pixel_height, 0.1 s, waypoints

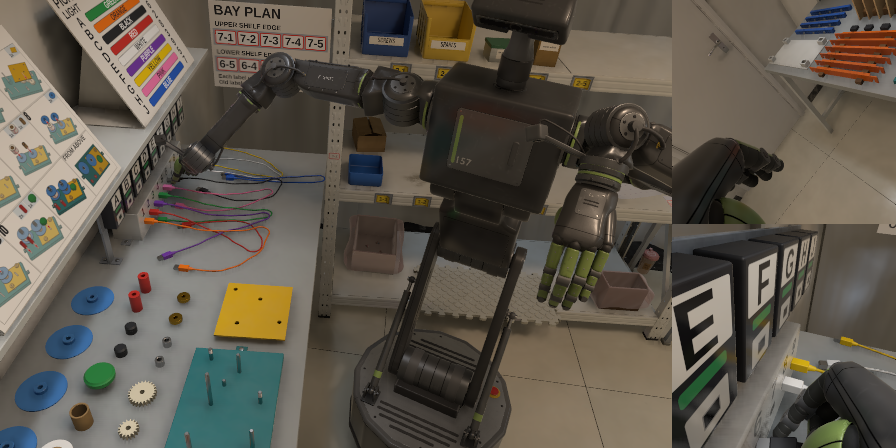R -418 840 1314, -52 84 12, 4 -11 99, 0, tips 12 36 124, 16 59 125, 7 45 62, -10 43 56, -22 42 51. L 355 516 598, 0 100 0, 44 0 90, 96, tips 15 12 123, 21 -106 124, 4 -106 125, -13 -107 122, -28 -104 102. Base. Camera 889, 3 60 80, 100 -6 0

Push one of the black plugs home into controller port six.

R173177048500499501499t511525490i505474488m500500500r500500500l500500500 L552271372500500500500 B500500500
